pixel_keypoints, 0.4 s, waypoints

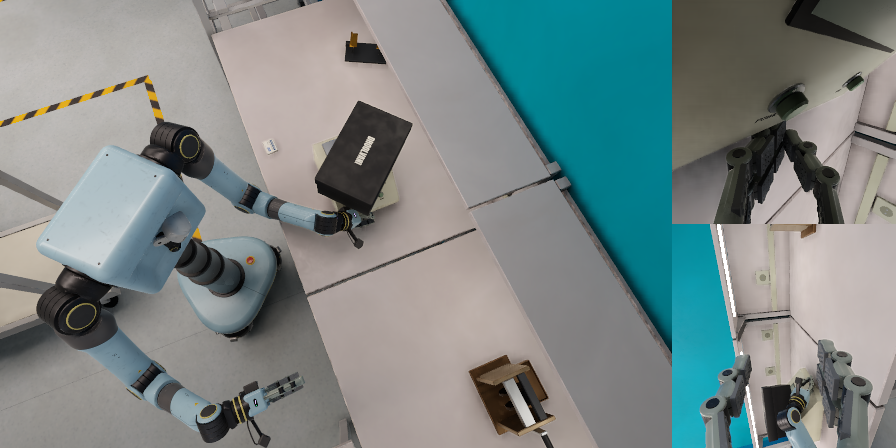R -97 417 978, 89 -31 34, -20 39 90, 62. L 128 -25 1339, 70 -10 71, 59 -48 -65, 0. Camera 2103, -1 -31 -95

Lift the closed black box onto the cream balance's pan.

R420763500 L512489498539489492535492492
